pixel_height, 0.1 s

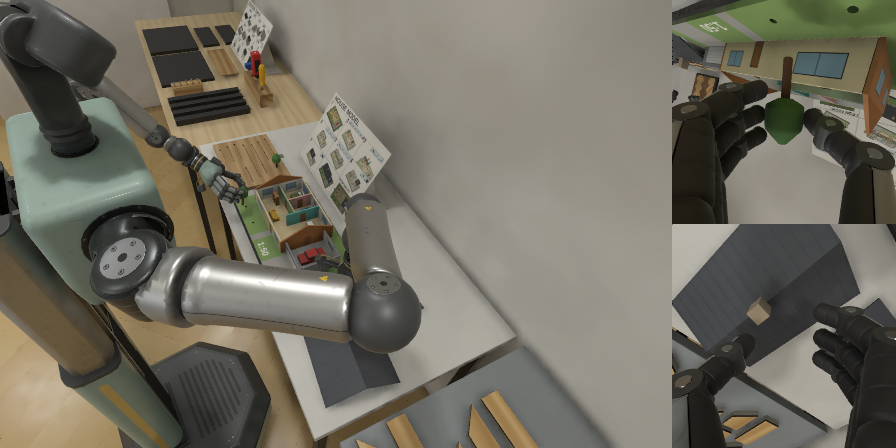R 91 835 518, 0 100 0, 26 0 96, 49, tips 0 -34 145, 23 32 146, 0 33 147, -23 33 147. L -261 897 956, 84 46 -30, 24 20 95, 31, tips 0 25 145, 23 -22 146, 0 -23 147, -23 -22 147. Base. Camera 995, 5 73 68, 100 -7 0

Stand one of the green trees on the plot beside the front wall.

R348297161500500500500t500500500i500500500m500500500r500500500 L246200087516510489496t500498500i500499500m500502500r500500500 B500500500
